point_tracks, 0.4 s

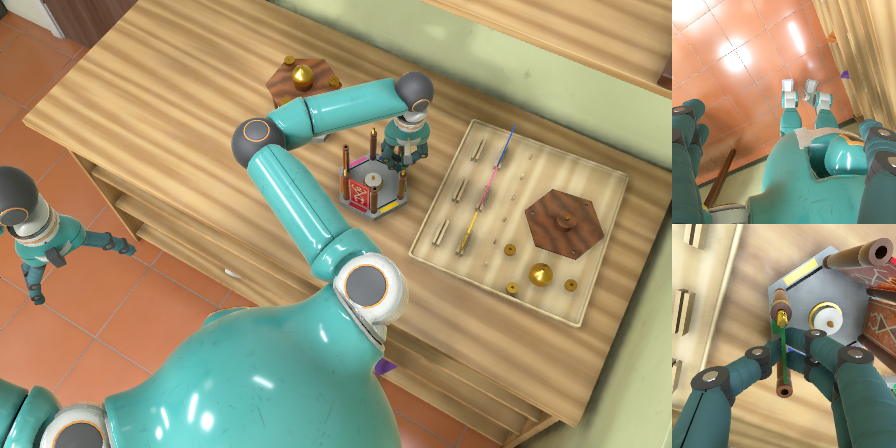R 142 -133 1343, 0 45 89, -100 1 0, 0, tips 0 -8 145, 12 7 146, -12 6 146. L -392 71 965, 3 45 89, 88 -43 19, 126, tips 0 75 145, 12 -74 147, -12 -74 147. Base. Camera 1257, -3 -45 -89
0: (406.8, 128.0, 1.236)
1: (405.7, 160.9, 1.343)
2: (396.3, 161.0, 1.343)
3: (0.000, -0.008, 0.145)
4: (0.012, 0.007, 0.146)
5: (-0.012, 0.006, 0.146)
10: (46.5, 235.6, 0.858)
11: (125.7, 248.2, 0.979)
12: (34.9, 290.5, 0.952)
13: (0.000, 0.075, 0.145)
14: (0.012, -0.074, 0.147)
15: (-0.012, -0.074, 0.147)
base: (0.000, 0.000, 0.000)

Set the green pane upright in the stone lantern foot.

0: (406.6, 129.4, 1.241)
1: (405.5, 162.0, 1.348)
2: (396.2, 162.5, 1.348)
3: (0.000, 0.013, 0.133)
4: (0.012, -0.010, 0.138)
5: (-0.012, -0.011, 0.138)
10: (46.6, 235.7, 0.858)
11: (125.8, 248.4, 0.979)
12: (35.0, 290.7, 0.952)
